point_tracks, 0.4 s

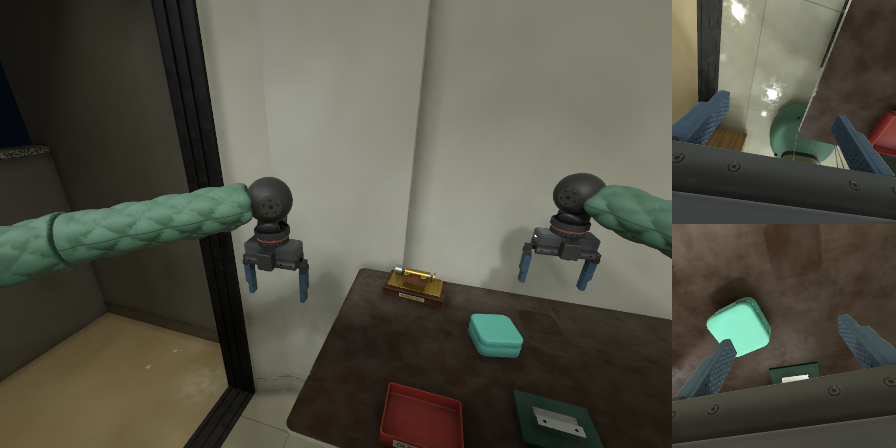R 501 131 706, 0 92 39, 96 11 -26, 110. L -127 146 661, 0 92 39, 96 11 -26, 110. Camera 1329, 0 -92 -40
0: (565.6, 232.4, 0.658)
1: (519.2, 274.9, 0.722)
2: (583.0, 283.5, 0.689)
10: (272.3, 240.5, 0.613)
11: (304.8, 294.9, 0.644)
12: (250.4, 285.0, 0.677)

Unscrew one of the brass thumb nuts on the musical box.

0: (551.9, 231.8, 0.672)
1: (516.2, 273.3, 0.737)
2: (560.6, 282.5, 0.701)
10: (272.2, 240.7, 0.613)
11: (304.6, 295.0, 0.644)
12: (250.2, 285.2, 0.677)
